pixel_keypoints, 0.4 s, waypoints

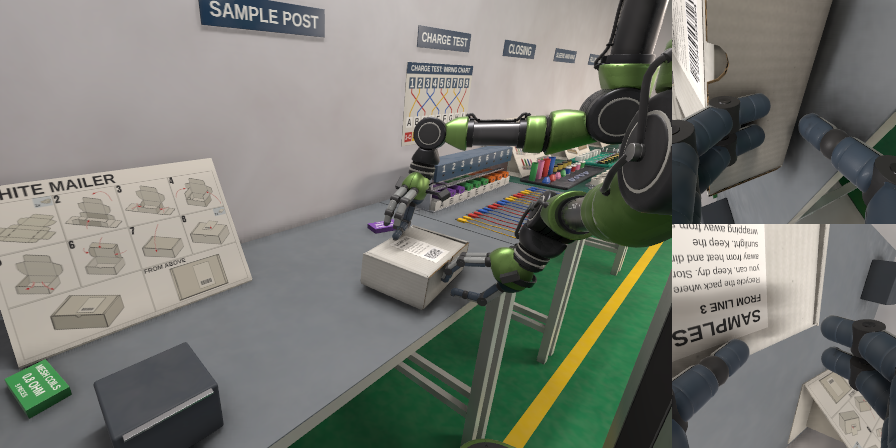R 135 9 826, -47 83 -31, -27 -47 -84, 47, tips 0 -32 145, 12 32 146, -12 32 146. L 247 125 757, -75 33 57, 46 89 8, 20, tips 0 18 145, 12 -17 147, -12 -20 147. Base. Camera 432, 0 -93 -37

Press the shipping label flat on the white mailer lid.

R577442505558512496555497513t500512497i500491498m500491498 L673562505620600505610569504t500501500i500479504m500501500 B500500500
